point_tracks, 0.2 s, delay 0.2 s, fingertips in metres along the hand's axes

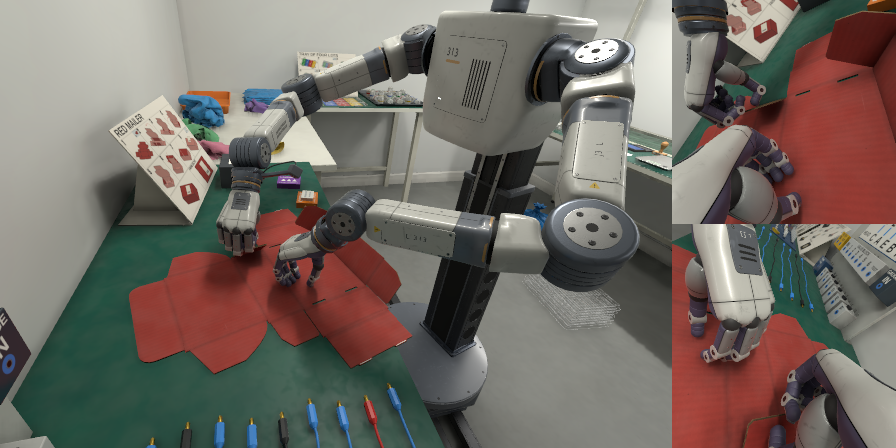R -189 68 743, -7 89 46, -5 46 -89, 6, tips 16 17 107, 19 31 83, 6 44 74, -10 40 66, -22 39 60. L -70 114 724, -6 85 52, 88 29 -37, 20, tips 15 -29 125, 21 -64 125, 4 -65 125, -12 -65 122, -28 -67 109. Base. Camera 496, 6 -85 -52
0: (244.6, 203.8, 0.687)
1: (249.2, 251.1, 0.754)
2: (245.9, 257.4, 0.731)
3 thumb: (0.016, 0.017, 0.107)
4 index: (0.019, 0.031, 0.083)
5 middle: (0.006, 0.044, 0.074)
6 ring: (-0.010, 0.040, 0.066)
7 little: (-0.022, 0.039, 0.060)
10: (302.7, 229.1, 0.662)
11: (310.0, 280.4, 0.717)
12: (293.9, 273.7, 0.732)
13 thumb: (0.015, -0.029, 0.125)
14 index: (0.021, -0.064, 0.125)
15 middle: (0.004, -0.065, 0.125)
16 ring: (-0.012, -0.065, 0.122)
17 little: (-0.028, -0.067, 0.109)
base: (0.000, 0.000, 0.000)

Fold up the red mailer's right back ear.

0: (249.2, 224.6, 0.688)
1: (253.4, 270.1, 0.755)
2: (250.2, 277.0, 0.732)
10: (303.5, 236.6, 0.668)
11: (311.0, 286.9, 0.723)
12: (294.6, 280.1, 0.738)
13 thumb: (0.013, -0.028, 0.125)
15 middle: (0.004, -0.065, 0.126)
